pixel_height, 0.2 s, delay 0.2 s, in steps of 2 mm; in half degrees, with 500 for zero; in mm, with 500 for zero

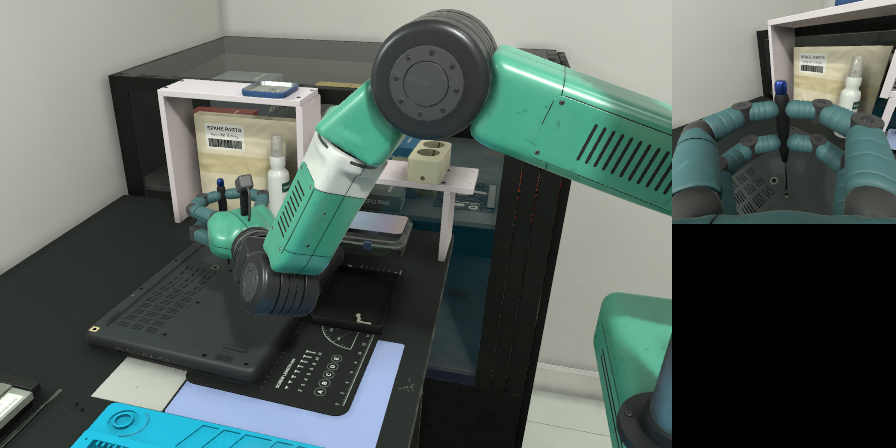R -172 360 808, -42 0 91, 91 1 42, 5, tips 18 -11 130, 18 9 130, -18 10 130, -18 -11 130. Camera 1280, 0 44 90, 100 0 0

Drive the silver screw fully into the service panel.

R219203461500441499495t500509495i500480484m500479483r500519488
